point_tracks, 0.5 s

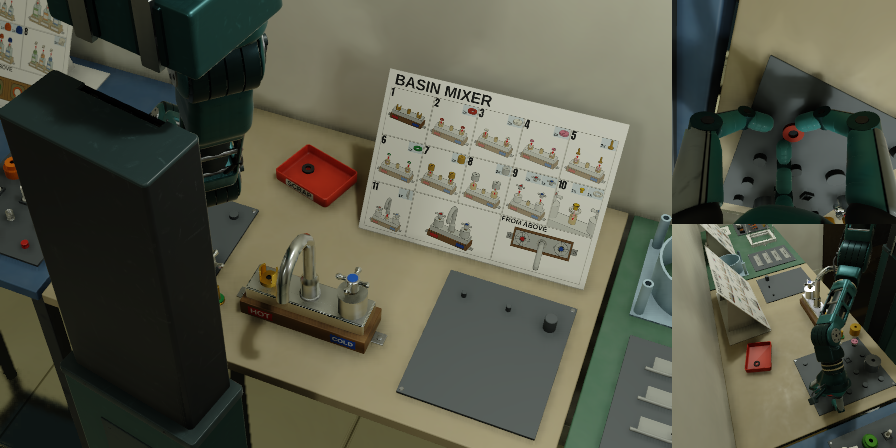R -342 -37 1924, 0 69 73, 88 34 -32, 29, tips 0 -22 136, 20 11 136, -20 11 136. Base. Camera 1383, 0 -68 -73
0: (145.5, 157.2, 1.837)
1: (143.6, 199.3, 1.932)
2: (164.9, 207.9, 1.916)
3: (0.000, -0.022, 0.136)
4: (0.020, 0.011, 0.136)
5: (-0.020, 0.011, 0.136)
base: (0.000, 0.000, 0.000)

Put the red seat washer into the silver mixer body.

0: (144.8, 153.7, 1.830)
1: (147.1, 197.8, 1.922)
2: (160.0, 203.0, 1.913)
3: (0.000, -0.016, 0.133)
4: (0.008, 0.005, 0.130)
5: (-0.009, 0.005, 0.130)
